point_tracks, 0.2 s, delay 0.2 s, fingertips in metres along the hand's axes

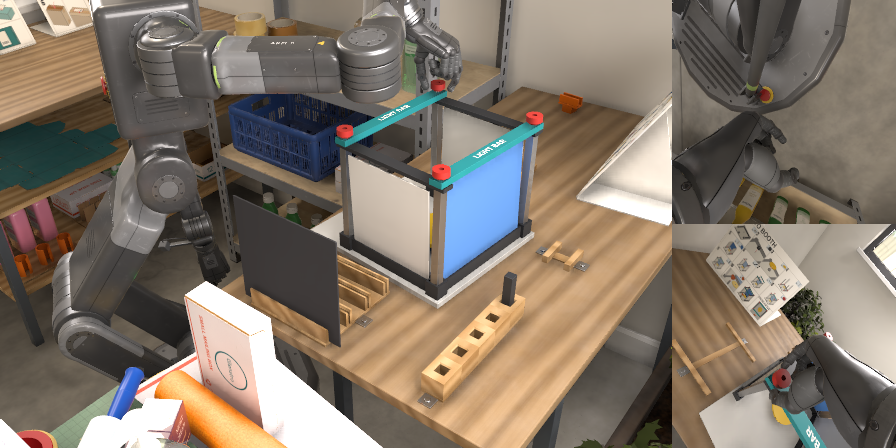R 203 -277 1400, 5 83 55, 95 13 -28, 21, tips 16 21 125, 15 72 125, 6 44 73, -10 40 65, -21 39 59. L -360 139 2050, -7 16 98, -33 -93 13, 27, tips 15 -17 124, 15 -76 126, 7 -44 74, -10 -40 66, -21 -39 59. Base. Camera 1629, -5 -83 -56
0: (439.4, 23.7, 1.334)
1: (427.2, 82.7, 1.406)
2: (447.9, 84.2, 1.395)
3 thumb: (0.016, 0.021, 0.125)
4 index: (0.015, 0.072, 0.125)
5 middle: (0.006, 0.044, 0.073)
6 ring: (-0.010, 0.040, 0.065)
7 little: (-0.021, 0.039, 0.059)
10: (206.3, 266.7, 1.932)
11: (208.3, 263.2, 2.053)
12: (213.4, 278.5, 2.047)
13 thumb: (0.015, -0.017, 0.124)
14 index: (0.015, -0.076, 0.126)
15 middle: (0.007, -0.044, 0.074)
16 ring: (-0.010, -0.040, 0.066)
17 little: (-0.021, -0.039, 0.059)
base: (0.000, 0.000, 0.000)

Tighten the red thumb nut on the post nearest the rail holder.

0: (439.4, 23.7, 1.335)
1: (427.5, 84.7, 1.399)
2: (447.4, 82.5, 1.403)
3 thumb: (0.015, 0.022, 0.125)
4 index: (0.015, 0.071, 0.125)
10: (206.2, 266.7, 1.932)
11: (208.3, 263.2, 2.053)
12: (213.3, 278.5, 2.047)
14 index: (0.015, -0.075, 0.126)
16 ring: (-0.010, -0.040, 0.065)
